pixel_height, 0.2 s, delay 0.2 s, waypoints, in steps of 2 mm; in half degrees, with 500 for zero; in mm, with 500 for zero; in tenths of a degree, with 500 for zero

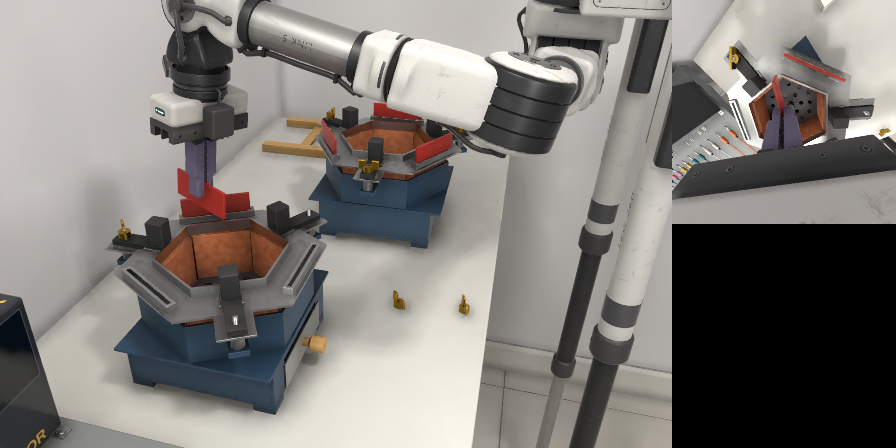R -174 351 713, -10 99 -4, 67 10 74, 3. Base. Camera 1369, 0 50 87, 100 0 0

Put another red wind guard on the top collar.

R150238498499505502497 B500500500
